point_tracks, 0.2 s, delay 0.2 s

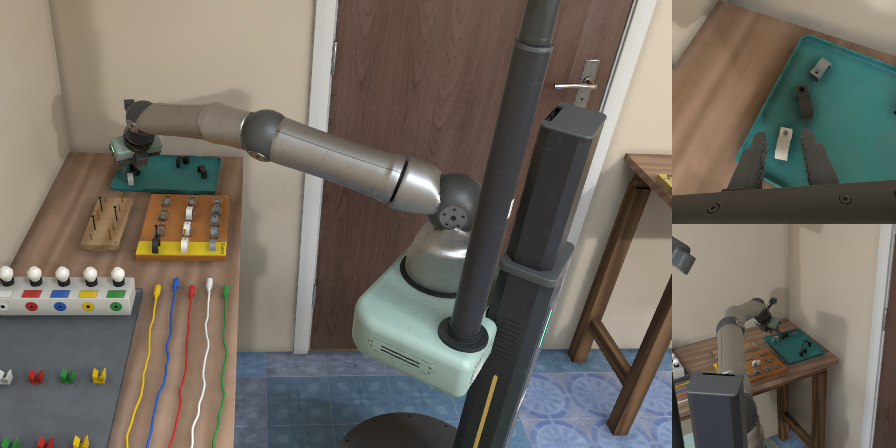R -514 -145 1676, -39 41 83, 83 -24 50, 32. Base. Camera 866, 8 -84 -53
0: (136.3, 140.6, 1.577)
1: (119.4, 167.1, 1.663)
2: (139.7, 163.1, 1.689)
base: (0.000, 0.000, 0.000)

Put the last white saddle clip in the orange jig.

0: (136.4, 148.6, 1.593)
1: (119.6, 174.5, 1.680)
2: (139.7, 170.4, 1.706)
